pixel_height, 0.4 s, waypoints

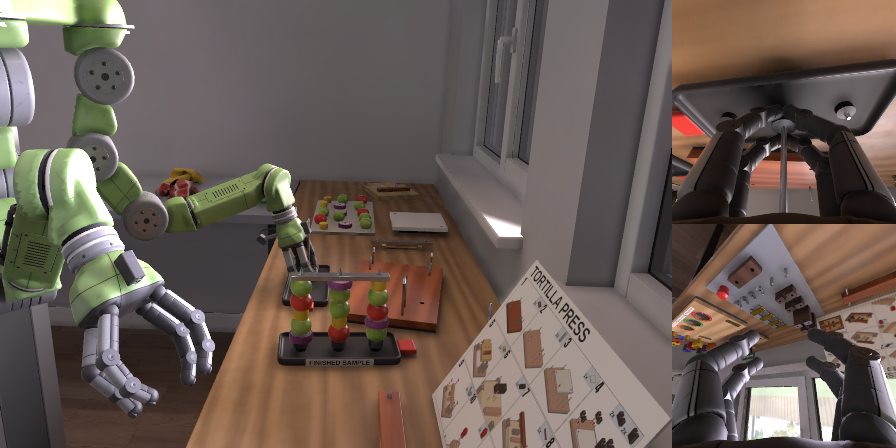R -169 340 530, 55 74 -38, 58 -1 82, 53, tips 18 -35 146, 18 34 146, -18 34 146, -18 -34 146. L -59 551 1359, 35 93 -6, 17 0 98, 0, tips 20 6 145, 18 -8 146, -18 -4 144, -18 5 144. Base. Camera 585, 1 29 96, 100 -2 0

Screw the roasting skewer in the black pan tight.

R167381246500500500501t500500500i500500500m500500500r500500500 L307274032501577501500t498473481i500541468m500538471r500462470 B500500500
